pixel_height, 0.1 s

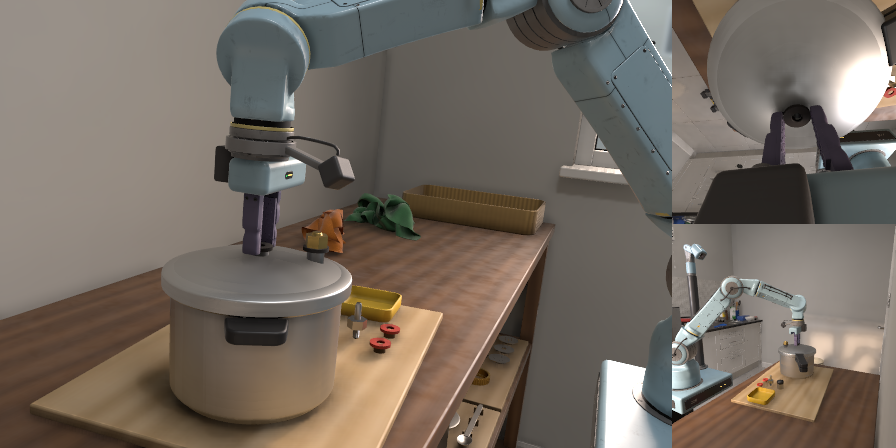R -72 154 603, -2 100 0, 33 1 95, 27. Camera 335, 2 21 98, 100 -8 0

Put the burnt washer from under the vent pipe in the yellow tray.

R254237185500500500494
